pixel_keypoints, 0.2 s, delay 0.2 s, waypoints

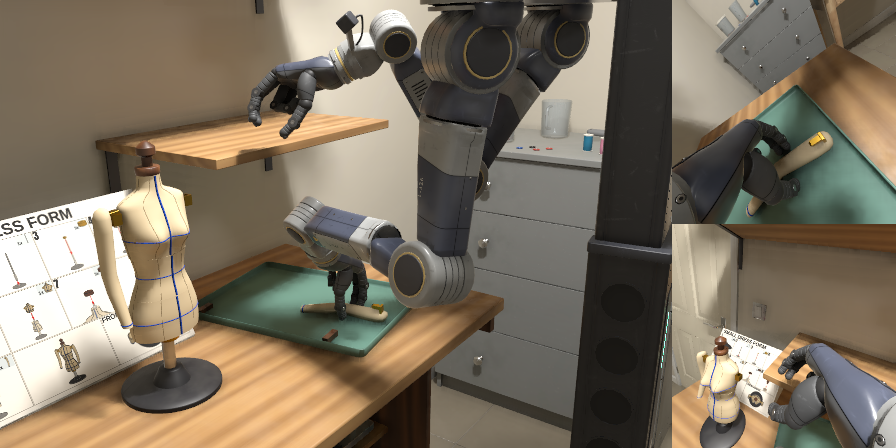R -105 -163 1049, -46 89 -2, -83 -42 37, 43, tips 15 17 124, 23 76 125, 6 76 125, -10 40 66, -22 39 60. L 27 163 1278, 3 95 30, -49 28 -83, 43, tips 15 -18 125, 24 -76 126, 7 -76 126, -10 -40 66, -22 -39 60. Base. Camera 560, -3 -95 -30

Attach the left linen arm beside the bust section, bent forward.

R469250500449358501420338499t500500500i500500500r500500499l500500500 L511535500506628504519614497t500495500i500505500m500506500r500500500l501500499
